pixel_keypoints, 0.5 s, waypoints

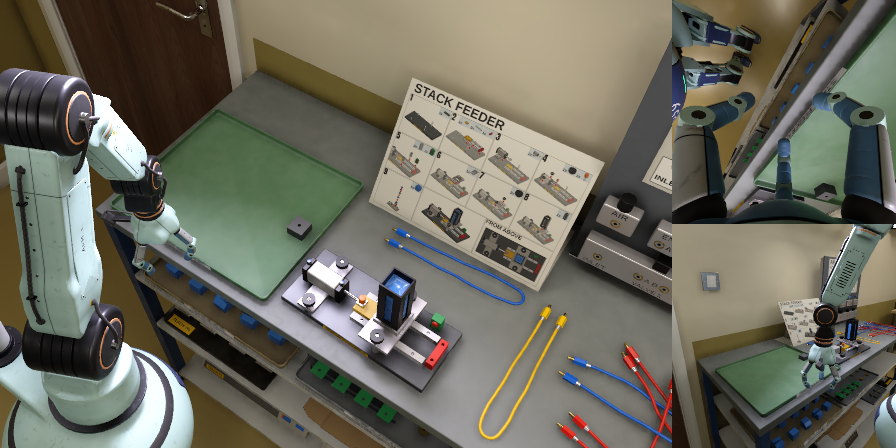R -355 62 1404, 1 60 80, 57 -66 49, 73, tips 0 -45 147, 38 22 146, -39 22 147. Base. Camera 2104, -1 -60 -80

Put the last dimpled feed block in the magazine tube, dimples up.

R320501515317576513349528515t500501500i500500500m499500500
